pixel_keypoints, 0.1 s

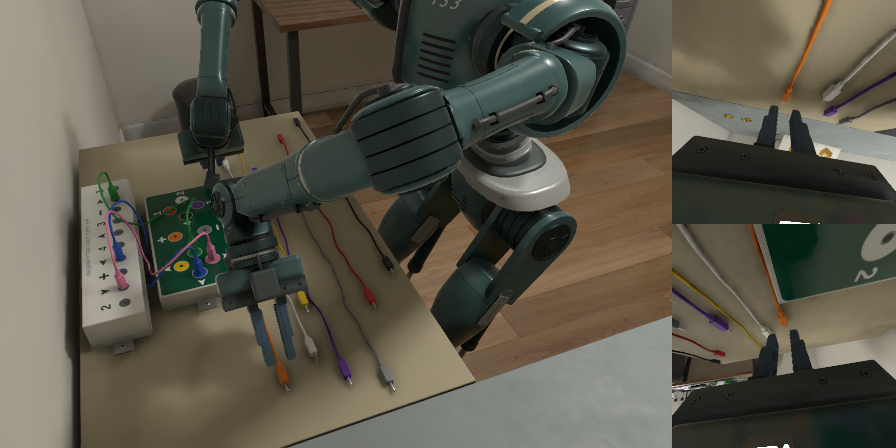R -246 -125 1078, -21 23 95, -93 24 -26, 18. L -75 171 721, 25 97 -1, 93 -24 27, 18. Base. Camera 634, -1 -77 -64

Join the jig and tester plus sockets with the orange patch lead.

R376383508386412508367418508 L421571514456694514430707514 B500500500
